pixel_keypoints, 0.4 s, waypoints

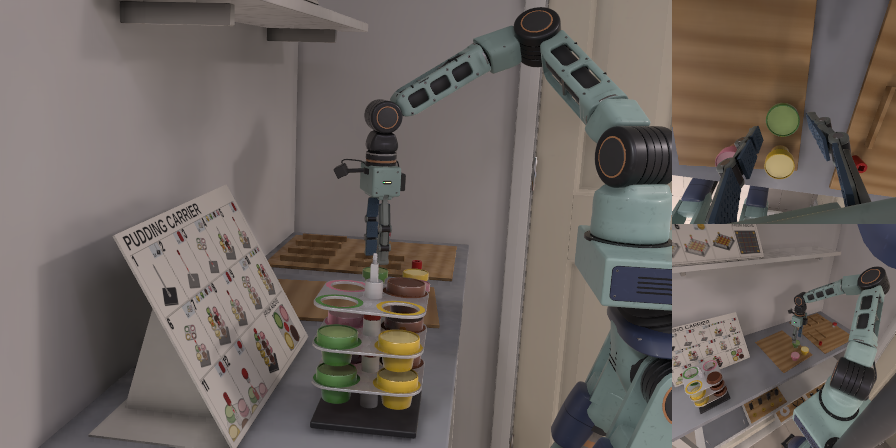R 85 55 1635, -4 98 21, -25 -22 94, 67. Base. Camera 474, 3 -98 -20

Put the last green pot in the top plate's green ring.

R541477504544569505532553502 B500500500
